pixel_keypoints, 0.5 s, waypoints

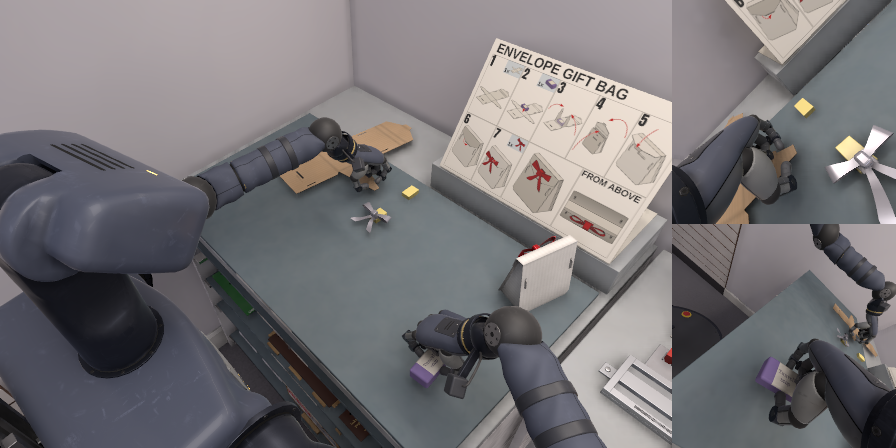R 165 242 851, 7 69 72, -72 -46 51, 21, tips 17 22 107, 17 70 108, 6 45 63, -10 42 57, -22 42 52. L 88 -93 1224, 8 69 72, -85 42 -31, 10, tips 18 -29 106, 18 -64 108, 7 -44 65, -10 -42 58, -21 -41 53. Base. Camera 1652, -7 -69 -72

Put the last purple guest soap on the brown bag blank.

R599653498601716503588702494t499505498i501493498m500500500r500502499l500500499 L489411465490470470498467465t500495498i501506497m500499498r499499498l500499499 B501500501
